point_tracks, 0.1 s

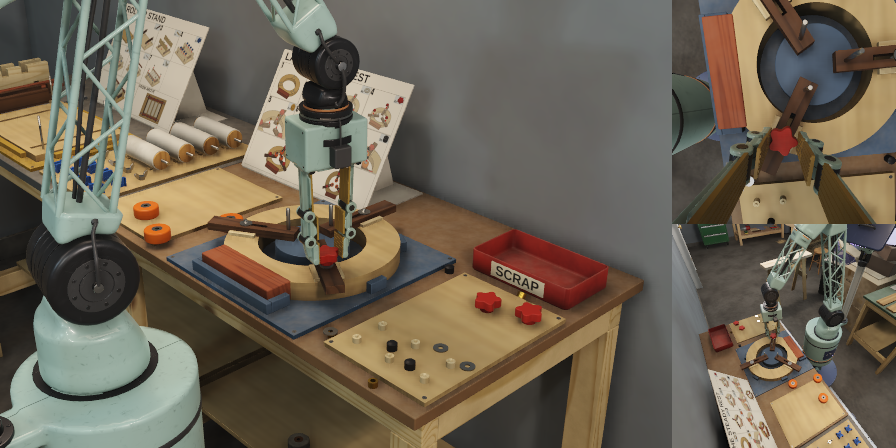R -16 38 1636, 0 90 43, 88 -21 43, 43. Camera 827, -1 -90 -43
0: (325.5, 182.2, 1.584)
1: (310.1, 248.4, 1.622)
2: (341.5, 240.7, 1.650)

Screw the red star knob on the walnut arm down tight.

0: (325.9, 182.4, 1.584)
1: (311.5, 245.8, 1.632)
2: (341.2, 243.7, 1.639)
